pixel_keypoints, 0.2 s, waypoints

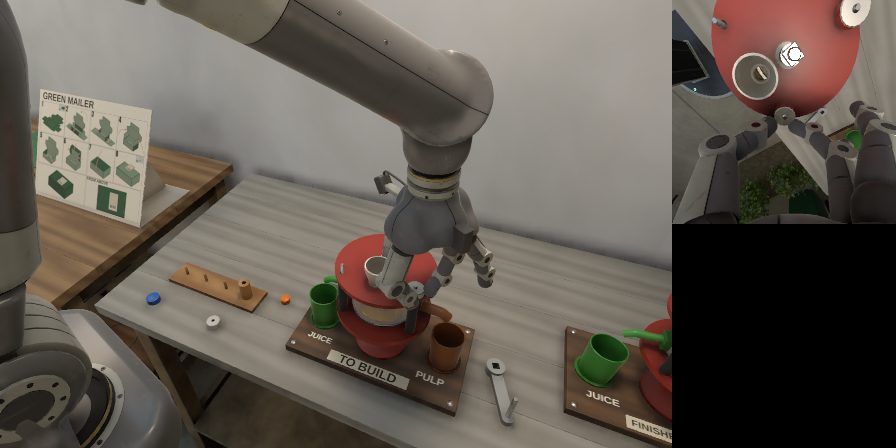R 124 95 576, 6 79 61, 86 -35 36, 14, tips 0 -21 175, 30 95 176, 0 16 176, -30 95 176. Base. Camera 658, -3 -79 -61

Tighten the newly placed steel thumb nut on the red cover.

R584491518572590524584584512t500520491i500500500m500471485r500500500 B500500500
